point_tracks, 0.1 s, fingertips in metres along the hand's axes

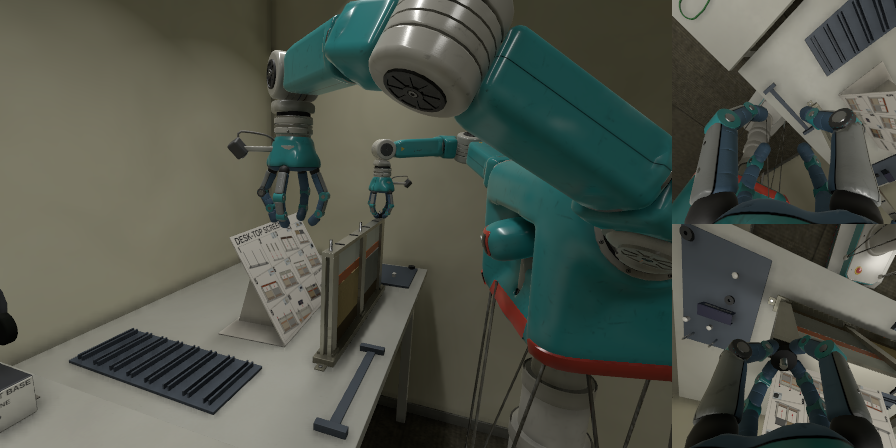R 149 -33 1219, -3 98 20, -70 12 -70, 21, tips 0 -17 123, 17 0 123, 0 17 123, -17 0 123. L -69 -12 585, -3 98 19, -96 -8 27, 50, tips 0 32 123, 32 0 123, 0 -32 123, -32 0 123. Base. Camera 477, 3 -98 -19
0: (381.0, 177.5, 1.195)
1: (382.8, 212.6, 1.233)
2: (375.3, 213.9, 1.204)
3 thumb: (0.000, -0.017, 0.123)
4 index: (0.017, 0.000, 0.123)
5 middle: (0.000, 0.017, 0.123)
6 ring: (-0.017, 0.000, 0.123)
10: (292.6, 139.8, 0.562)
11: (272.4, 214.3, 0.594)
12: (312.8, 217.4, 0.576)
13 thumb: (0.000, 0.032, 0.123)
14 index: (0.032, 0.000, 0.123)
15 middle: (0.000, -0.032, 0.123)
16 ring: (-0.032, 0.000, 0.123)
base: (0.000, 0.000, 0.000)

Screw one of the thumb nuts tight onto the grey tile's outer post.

0: (381.2, 177.6, 1.195)
1: (382.5, 213.2, 1.224)
2: (375.9, 213.5, 1.213)
3 thumb: (0.000, -0.007, 0.118)
4 index: (0.005, -0.001, 0.117)
5 middle: (0.000, 0.004, 0.117)
6 ring: (-0.006, -0.001, 0.118)
10: (292.7, 139.7, 0.561)
11: (272.6, 214.2, 0.594)
12: (312.8, 217.4, 0.575)
13 thumb: (0.000, 0.031, 0.123)
